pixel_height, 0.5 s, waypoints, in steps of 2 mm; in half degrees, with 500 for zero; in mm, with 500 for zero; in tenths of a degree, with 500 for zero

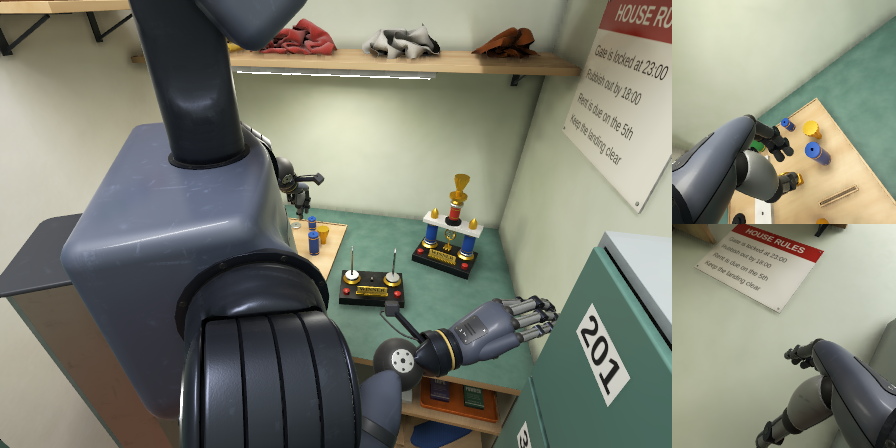R 294 465 379, 81 54 22, 52 -84 14, 96, tips 15 -12 123, 21 106 124, 4 106 125, -13 107 122, -28 104 102. L -116 585 952, 1 100 0, -21 1 -98, 21, tips 15 -29 124, 23 -65 126, 6 -65 125, -10 -40 66, -21 -39 59. Base. Camera 1602, -1 55 83, 100 1 0

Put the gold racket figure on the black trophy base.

R516329569t500500500i500500500m500500500r500500500l500500500 L285215485500503502499t500500500i500500500m500500500r500500500l499500499 B500500500
